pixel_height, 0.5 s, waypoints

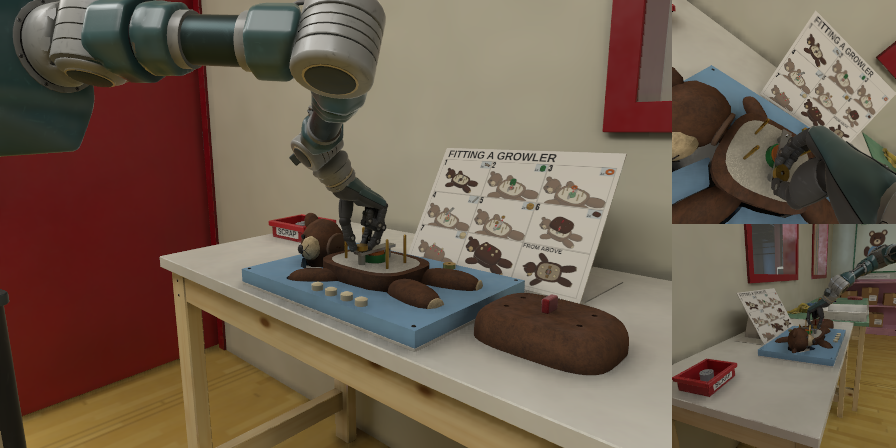R 42 238 968, -1 100 -1, 83 1 56, 16, tips 15 30 124, 23 60 125, 6 63 125, -11 43 56, -22 42 51. Base. Camera 308, 0 20 98, 100 2 0

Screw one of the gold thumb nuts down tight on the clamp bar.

R362242070499613498485t500520493i499493498m500492497r500500500l501499500 B500500500
